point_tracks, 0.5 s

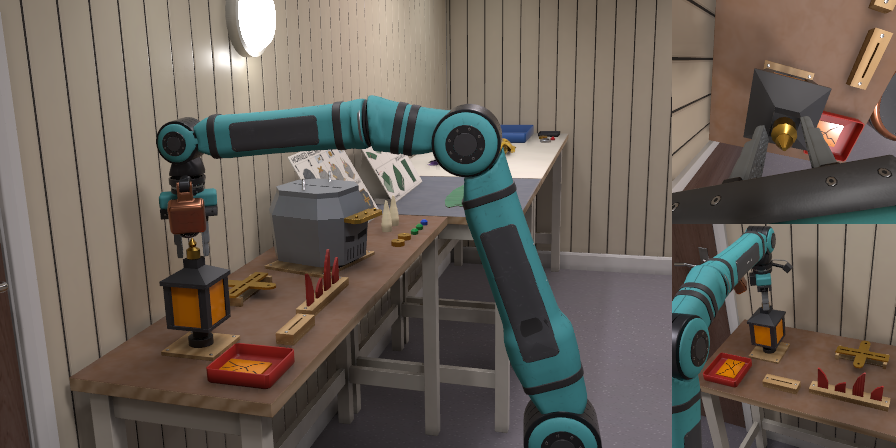R -289 53 1646, 5 97 24, 99 -7 12, 40. Camera 641, -4 -97 -24
0: (186.8, 191.2, 1.617)
1: (177.0, 250.6, 1.642)
2: (207.0, 248.3, 1.649)

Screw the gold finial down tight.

0: (187.0, 191.3, 1.617)
1: (187.1, 250.9, 1.637)
2: (197.1, 248.2, 1.654)
